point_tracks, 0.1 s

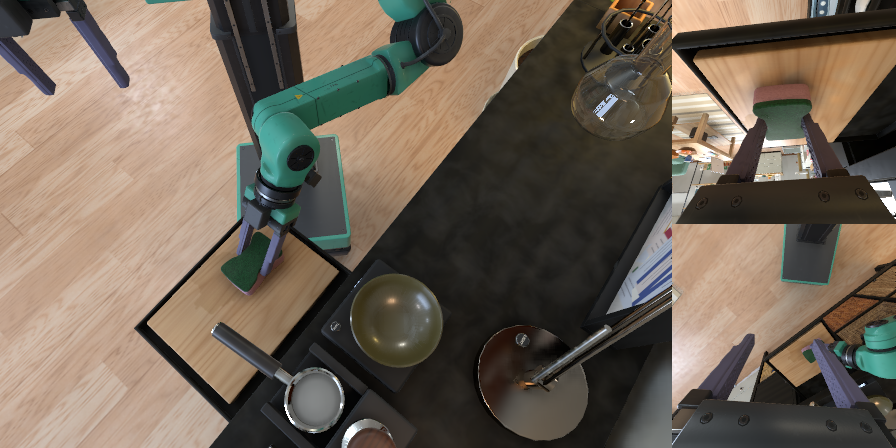R -308 -175 484, 2 39 92, 99 -11 2, 80. L -140 59 683, -34 73 59, 78 57 -27, 45. Camera 1524, -2 -39 -92
0: (3.8, -14.0, 0.374)
1: (40.0, 82.8, 0.483)
2: (122.9, 74.7, 0.485)
10: (270.5, 204.1, 0.612)
11: (267.6, 268.9, 0.674)
12: (240.0, 246.3, 0.692)

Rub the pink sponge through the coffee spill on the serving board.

0: (4.1, -14.1, 0.374)
1: (39.9, 82.7, 0.483)
2: (122.9, 74.7, 0.485)
10: (281.9, 193.4, 0.621)
11: (278.0, 257.8, 0.684)
12: (251.1, 236.3, 0.701)
